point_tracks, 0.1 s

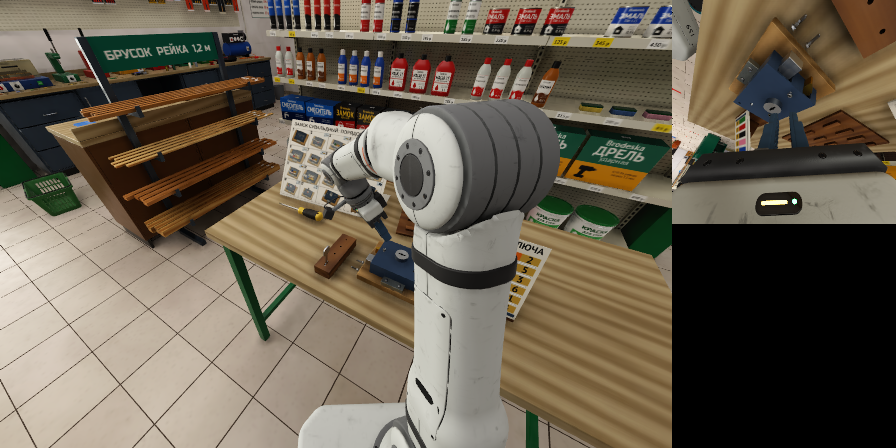R 130 28 659, 54 71 46, -24 -40 89, 15. Base. Camera 563, 0 -77 -64
0: (361.6, 199.8, 0.604)
1: (386.2, 236.3, 0.644)
2: (380.8, 230.6, 0.674)
base: (0.000, 0.000, 0.000)

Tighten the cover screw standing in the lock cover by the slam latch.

0: (366.9, 197.6, 0.597)
1: (387.8, 235.5, 0.643)
2: (380.2, 230.6, 0.673)
